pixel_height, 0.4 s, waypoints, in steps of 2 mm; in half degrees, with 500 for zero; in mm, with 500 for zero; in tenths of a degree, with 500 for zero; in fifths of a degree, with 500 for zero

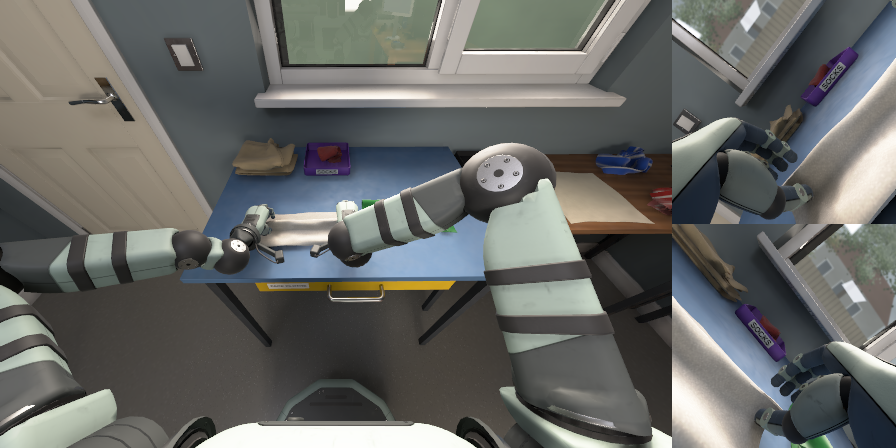R 18 470 431, -2 85 53, -4 -53 85, 25, tips 13 20 105, 18 58 106, 3 58 106, -12 61 104. L -186 472 417, 3 85 53, -4 53 -85, 26, tips 13 -20 105, 18 -58 106, 3 -60 106, -12 -57 103. Base. Head 0 49. Camera 1327, 0 75 66, 100 0 0

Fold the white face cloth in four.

R341214432500500500511t500494500i500506500m500505500r501503499 L269218431501500499509t500506500i499494499m500496500r501494500 B500500500
